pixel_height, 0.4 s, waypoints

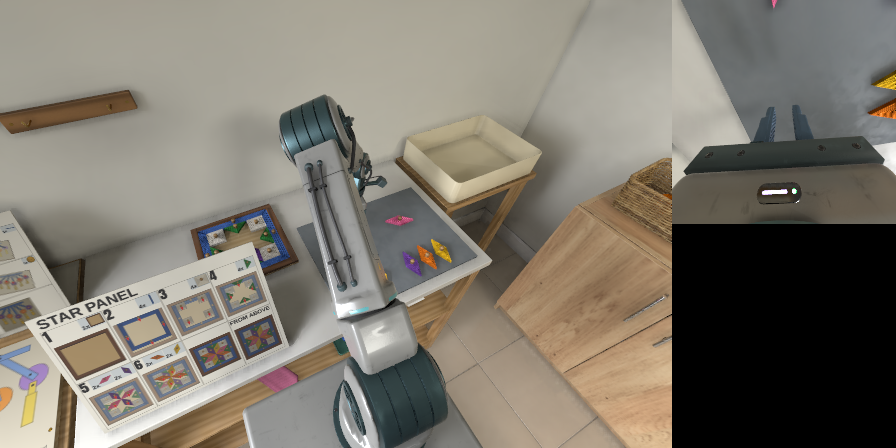R 49 731 665, 0 100 0, 31 0 -95, 23. Base. Camera 798, 0 75 66, 100 0 0

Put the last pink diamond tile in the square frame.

R397211063500525499500 B500500500
